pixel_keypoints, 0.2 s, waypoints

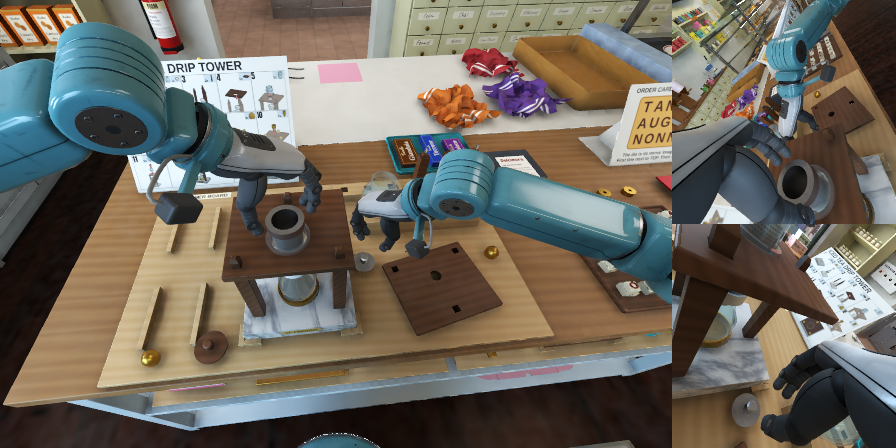R 71 28 563, 0 63 78, -74 -52 43, 31, tips 15 24 124, 24 70 125, 7 70 126. L -71 -14 402, -1 62 79, -81 46 -37, 61, tips 15 -8 124, 24 -84 125, 6 -85 125. Base. Camera 1320, 0 -63 -78

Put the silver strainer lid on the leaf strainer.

R535472545537544539522521539t500500500i500500500m500500500 L421343445409488455467446462t500503500i499497500m500497500 B500500500
